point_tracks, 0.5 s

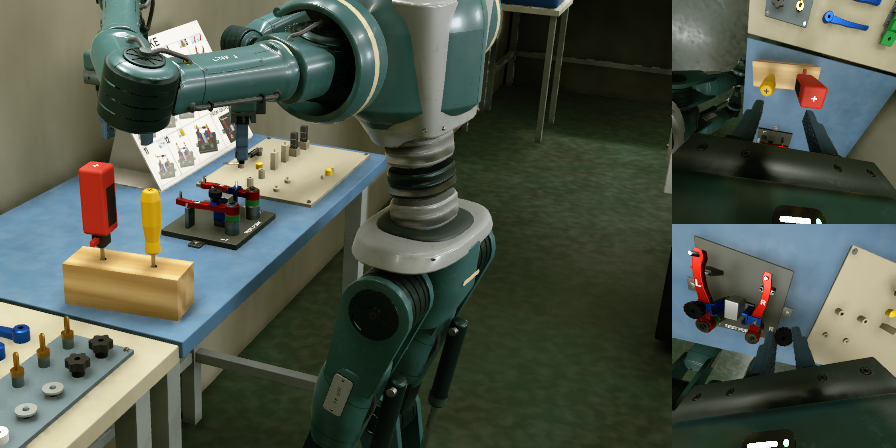R -181 -140 1900, -3 92 39, -15 -39 91, 23. L -310 -135 1470, -4 92 38, -93 -18 32, 56. Base. Camera 734, 4 -92 -39
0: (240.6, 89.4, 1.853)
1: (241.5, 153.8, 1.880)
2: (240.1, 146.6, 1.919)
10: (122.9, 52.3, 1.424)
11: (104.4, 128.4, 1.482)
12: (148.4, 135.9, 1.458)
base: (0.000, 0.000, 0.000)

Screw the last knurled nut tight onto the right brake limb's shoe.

0: (235.4, 100.9, 1.814)
1: (237.4, 164.5, 1.852)
2: (233.9, 161.1, 1.869)
10: (123.0, 52.0, 1.424)
11: (104.5, 128.1, 1.482)
12: (148.5, 135.6, 1.458)
